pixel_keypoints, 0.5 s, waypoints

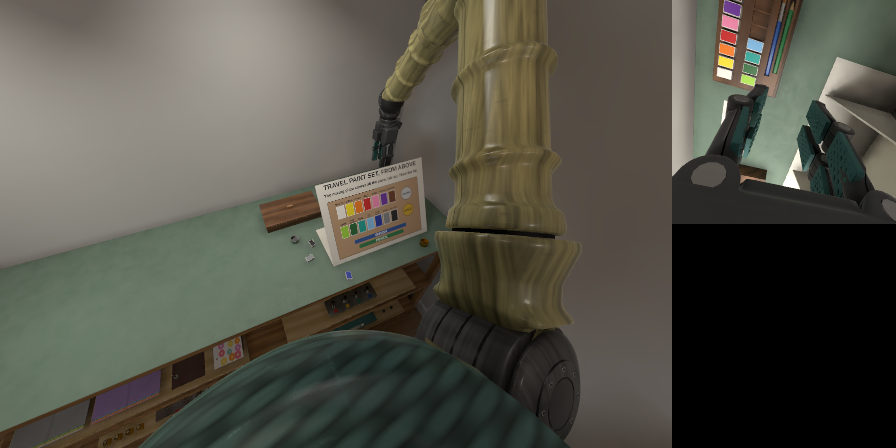R 189 -272 956, 0 67 74, 40 68 -61, 44. Base. Head -33 48. Camera 727, 0 -67 -74

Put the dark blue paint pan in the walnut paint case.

R550334264539382292549396282
